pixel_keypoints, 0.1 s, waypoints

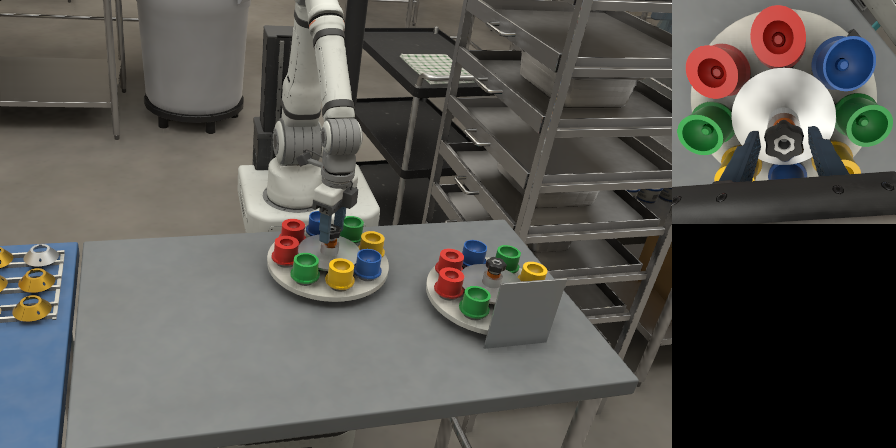R -9 15 1522, -9 85 52, 49 -42 77, 51. Base. Camera 912, 10 -85 -52

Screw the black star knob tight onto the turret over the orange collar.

R500437500495522498495497502 B500500500
